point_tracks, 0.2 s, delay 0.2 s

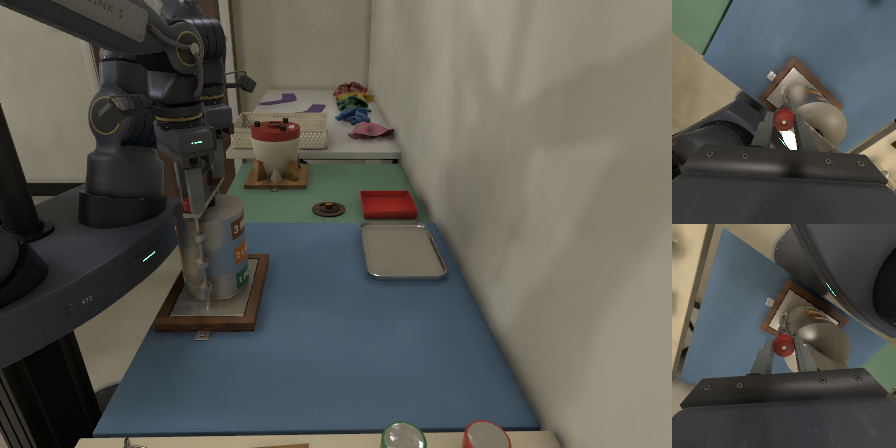R -225 -36 671, -1 89 45, -61 -36 70, 28. L -229 -105 802, -1 89 45, 62 36 -70, 29. Base. Camera 502, 1 -89 -45
0: (179.7, 123.5, 0.616)
1: (197.6, 204.9, 0.654)
2: (185.9, 194.9, 0.688)
10: (204.9, 101.9, 0.747)
11: (218.4, 170.8, 0.785)
12: (207.6, 163.7, 0.819)
base: (0.000, 0.000, 0.000)

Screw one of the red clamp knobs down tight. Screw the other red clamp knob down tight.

0: (180.9, 123.8, 0.617)
1: (185.5, 205.2, 0.653)
2: (198.7, 195.2, 0.689)
10: (204.6, 101.7, 0.747)
11: (207.4, 170.6, 0.784)
12: (217.6, 163.6, 0.819)
